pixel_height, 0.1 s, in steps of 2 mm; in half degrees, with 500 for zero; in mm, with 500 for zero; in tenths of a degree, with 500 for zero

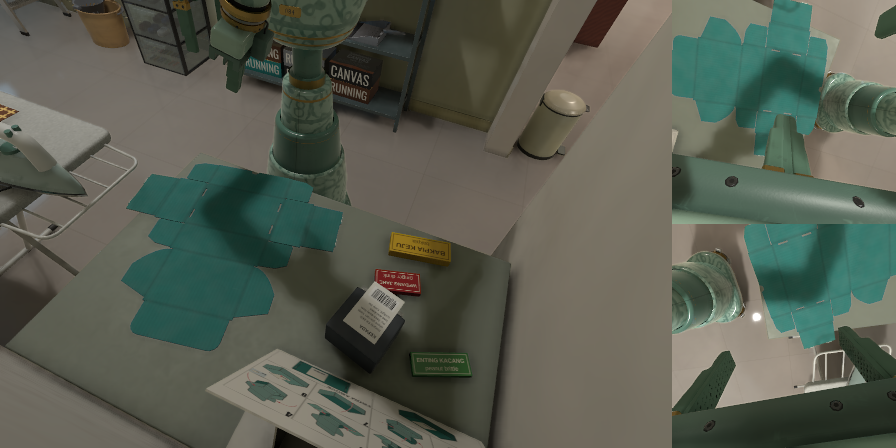R -227 342 724, -1 100 -6, -27 -7 -96, 110. L -152 349 568, -28 95 14, 27 -6 96, 0. Base. Camera 1532, 5 79 61, 100 -6 0

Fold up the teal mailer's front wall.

R208033595500500500500 L233083591500500500500 B487476517
